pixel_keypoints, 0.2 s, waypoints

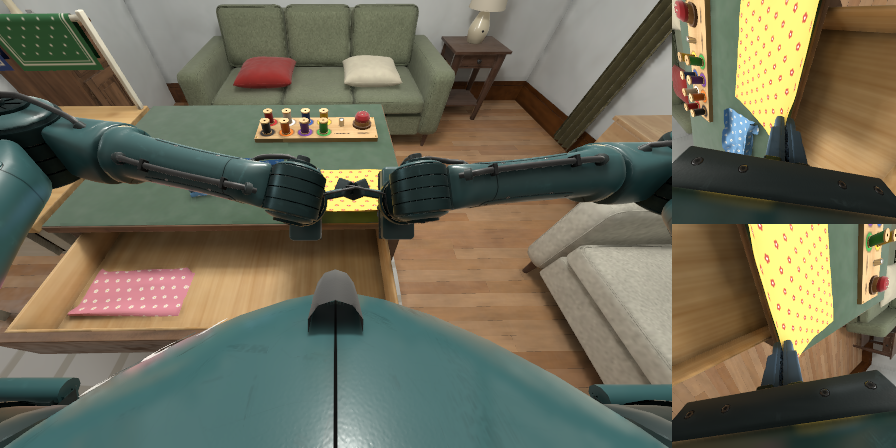R 95 -27 484, 0 5 100, 0 -100 5, 2. L -48 -27 483, -1 4 100, 0 100 -4, 2. Base. Head 0 52. Camera 1238, 0 -62 -79

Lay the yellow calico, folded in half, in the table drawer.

R561436423545475437545463441 L461439422470476437470464440 B500500500
